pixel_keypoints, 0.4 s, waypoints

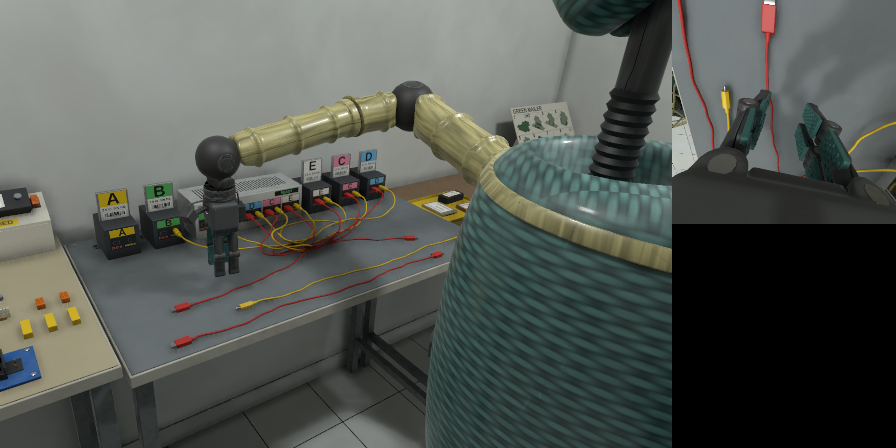R -243 80 1074, -5 91 42, -44 -39 81, 44. Base. Camera 598, 6 -91 -41

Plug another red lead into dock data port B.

R350500431359592434347571432 B500500500
